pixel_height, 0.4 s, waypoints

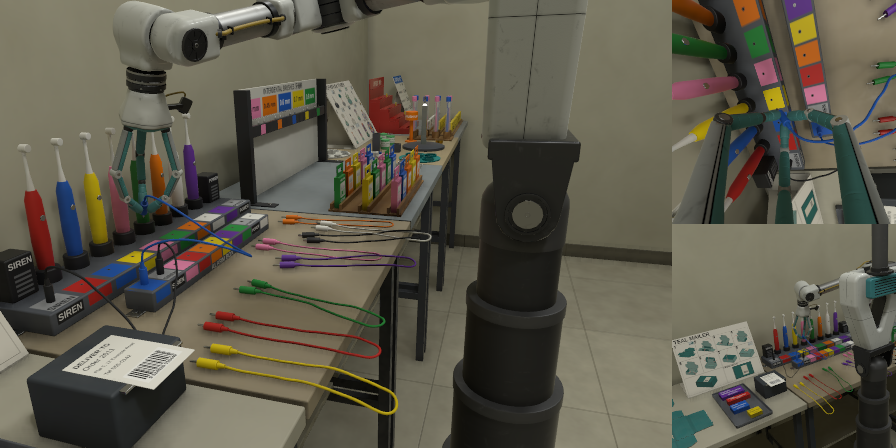R -338 247 873, -18 98 12, 43 19 -88, 10, tips 0 -12 198, 9 7 198, -9 7 198. Base. Camera 391, 0 31 95, 100 1 0

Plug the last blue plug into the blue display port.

R100214140486525482490t500505498i486496494m514495494 B500499500
